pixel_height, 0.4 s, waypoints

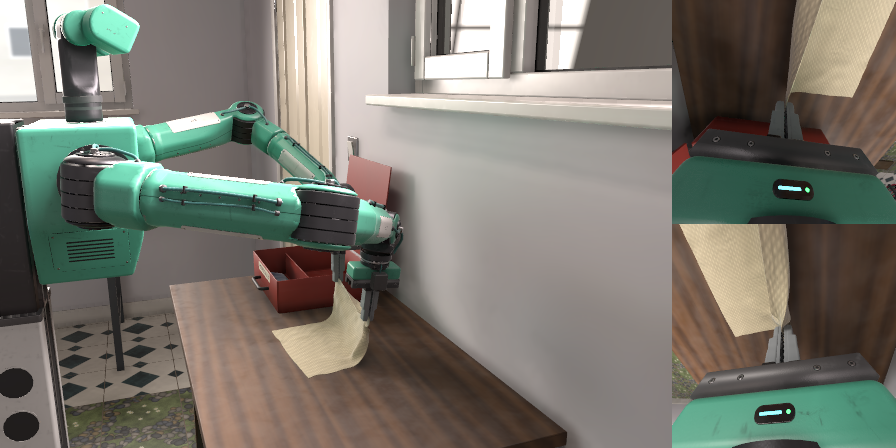R 62 511 1264, -13 99 3, 94 12 33, 3. L -3 497 1492, -2 100 -9, -94 -5 -34, 2. Base. Camera 618, 0 23 97, 100 2 0

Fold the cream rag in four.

R354318103500500500497 L318278125509500481498 B500500501
